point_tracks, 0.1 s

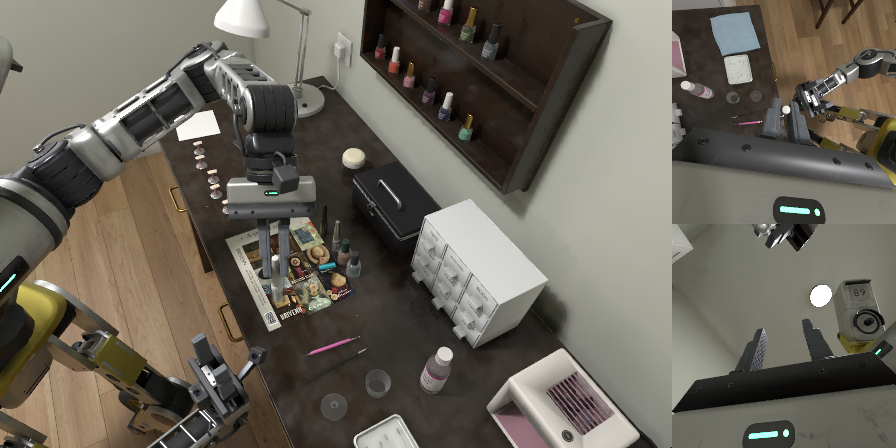R -181 192 676, 5 -65 -76, -63 -61 48, 50. L -82 59 640, 1 97 24, -99 4 -10, 11. Camera 889, 5 -65 -75
0: (220.6, 388.2, 0.767)
1: (221.7, 374.7, 0.659)
2: (197.3, 338.4, 0.693)
10: (270.8, 178.7, 0.611)
11: (263.3, 266.4, 0.639)
12: (286.3, 265.3, 0.642)

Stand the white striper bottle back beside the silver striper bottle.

0: (220.6, 388.1, 0.767)
1: (221.7, 374.5, 0.659)
2: (197.4, 338.3, 0.693)
10: (288.6, 172.4, 0.648)
11: (292.4, 255.4, 0.677)
12: (306.0, 253.1, 0.681)
